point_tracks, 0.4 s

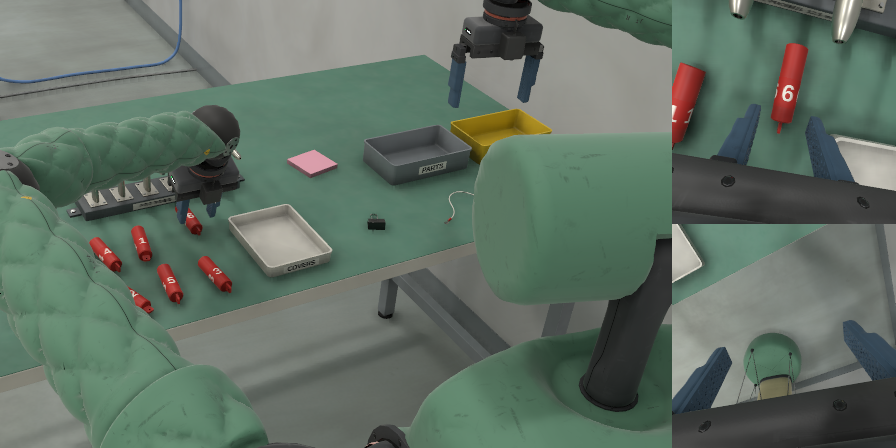R 237 -198 1356, -8 84 54, 94 -11 31, 110. L -251 -21 1581, -24 62 75, 86 -21 46, 46. Camera 911, 8 -84 -54
0: (503.2, 19.9, 1.291)
1: (450.6, 97.5, 1.335)
2: (525.6, 92.1, 1.376)
10: (204.6, 167.3, 1.491)
11: (212.6, 207.9, 1.596)
12: (178.5, 215.3, 1.566)

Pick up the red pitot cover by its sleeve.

0: (502.9, 20.0, 1.290)
1: (450.5, 97.5, 1.335)
2: (525.4, 92.0, 1.376)
10: (202.0, 179.5, 1.515)
11: (210.1, 218.5, 1.620)
12: (176.4, 226.1, 1.591)
